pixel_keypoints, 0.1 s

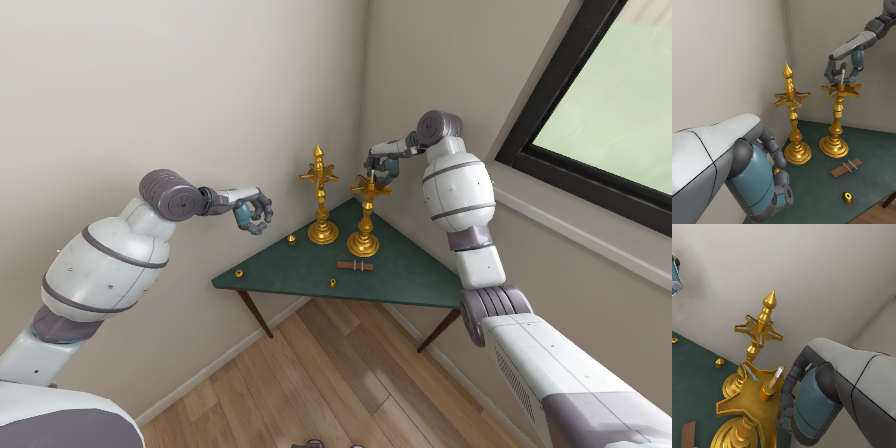R 134 -143 786, -14 70 70, -65 -60 47, 0, tips 24 48 133, 27 67 136, 9 56 79. L -198 4 672, 37 67 65, -19 73 -65, 0, tips 24 -46 133, 27 -71 135, 9 -55 93. Base. Head 6 48. Camera 804, 0 -67 -74

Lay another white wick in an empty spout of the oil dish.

R551385502543438499536431505t501504498i501495497m500500500 L403453500t500500500i500501500m500500499 E500500
